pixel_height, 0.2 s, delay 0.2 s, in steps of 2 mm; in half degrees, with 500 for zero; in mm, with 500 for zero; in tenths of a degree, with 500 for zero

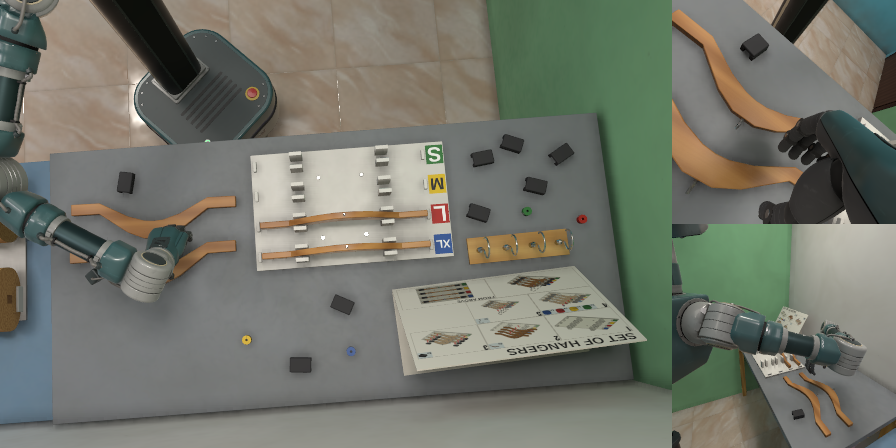R -358 1234 91, 1 96 -27, -8 27 96, 56, tips 15 11 125, 21 82 125, 4 82 125, -13 83 122, -28 85 109. Base. Camera 2119, 0 99 13, 100 1 0

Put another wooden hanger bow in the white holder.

R140270432528500502501t500499500i500500500m500501500r500499500l500500500 B500500500
